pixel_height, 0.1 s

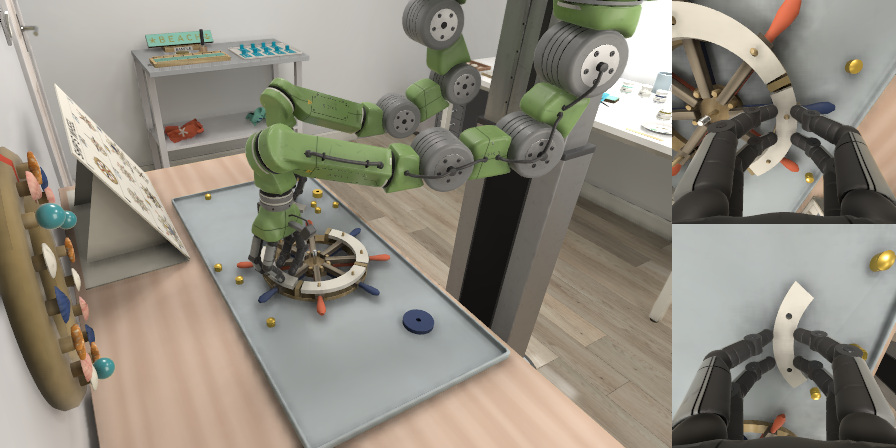R -120 600 1085, 0 100 0, 83 0 55, 22, tips 18 -19 147, 18 19 147, -18 18 146, -18 -19 146. L -95 579 741, 0 100 0, -67 0 -74, 13, tips 19 14 146, 18 -15 146, -18 -15 146, -18 16 146. Base. Camera 630, 1 54 84, 100 -3 0

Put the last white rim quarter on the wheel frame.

R283194026500500500501i500499499m500500500r500500500 L279271045500500500487t500492497i500513495m500514494r500486495 B500500500
